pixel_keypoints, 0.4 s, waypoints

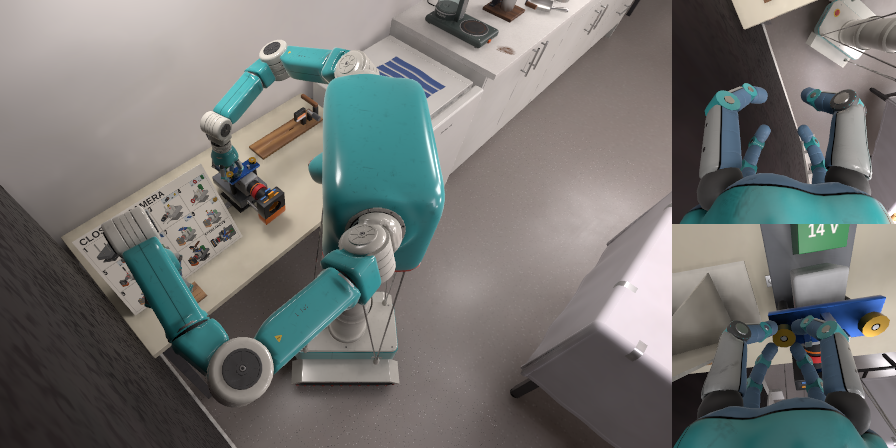R -356 -168 1393, -3 55 83, 99 13 -5, 25, tips 0 -19 123, 20 0 123, 0 19 123, -20 0 123. L -345 133 862, -4 56 83, 28 -79 55, 53, tips 0 33 123, 33 0 123, 0 -33 123, -33 0 123. Base. Camera 2064, 4 -56 -83

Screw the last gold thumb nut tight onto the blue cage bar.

R387386500390422500397424500t500511496i486500495m500488495r514500495 L315552500341574498326616502t500500500i500500500m500500500r500500500
